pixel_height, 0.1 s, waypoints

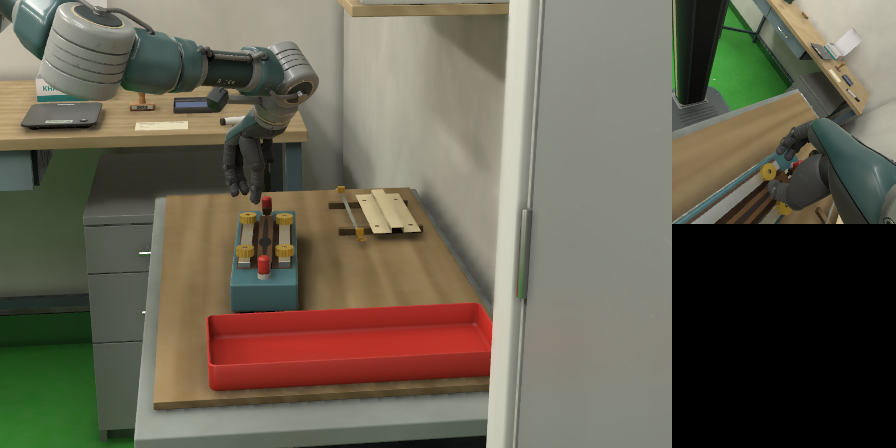R -134 505 1632, 1 100 0, -53 1 85, 34, tips 15 22 124, 24 72 126, 6 72 125, -10 40 66, -21 39 59. Base. Camera 623, 0 32 95, 100 0 0

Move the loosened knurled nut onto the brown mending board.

R246191117500545500499t500500500i500500500m500500500r500500499l501500499 B500500499
